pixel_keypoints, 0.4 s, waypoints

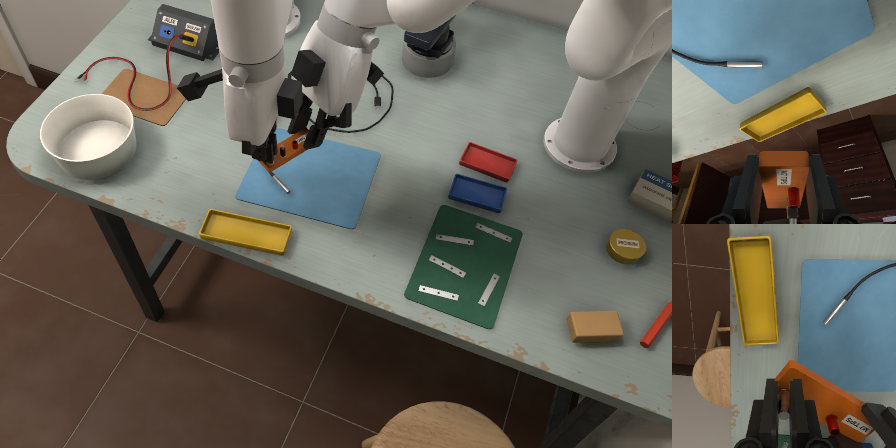R -101 -111 908, -1 57 82, 29 -79 54, 7. L -40 -143 952, -34 73 59, 64 64 -43, 29. Camera 1679, 1 -56 -83

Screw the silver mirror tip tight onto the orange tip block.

R423280505424379510437372499 L499244499475359506468347493
